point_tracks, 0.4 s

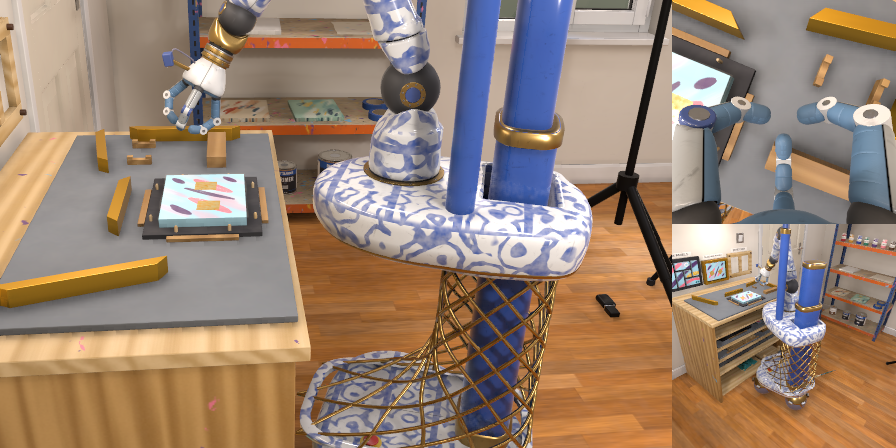R -315 -194 1509, -48 87 15, -7 -20 98, 30, tips 0 -23 133, 20 11 132, -20 11 133. Base. Camera 1391, 3 -90 -43
0: (206.6, 74.7, 1.492)
1: (178.1, 128.5, 1.485)
2: (181.5, 126.6, 1.534)
3: (0.000, -0.023, 0.133)
4: (0.020, 0.011, 0.132)
5: (-0.020, 0.011, 0.133)
base: (0.000, 0.000, 0.000)

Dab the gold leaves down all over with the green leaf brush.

0: (227.6, 61.1, 1.547)
1: (201.8, 113.2, 1.573)
2: (209.9, 107.8, 1.619)
4: (0.021, 0.011, 0.132)
5: (-0.021, 0.011, 0.133)
